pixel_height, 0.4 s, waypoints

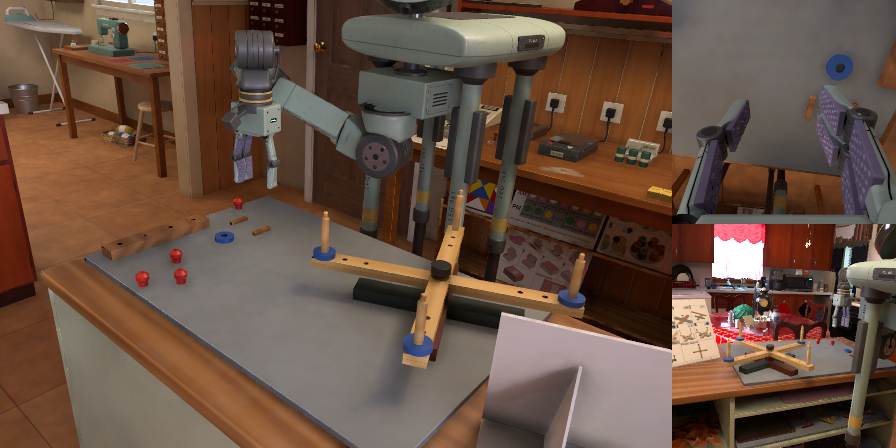R -144 378 1063, 0 100 0, -85 0 53, 60. Base. Camera 556, 2 41 91, 100 -4 0

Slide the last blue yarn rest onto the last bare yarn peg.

R222210080500500501500 B500500500
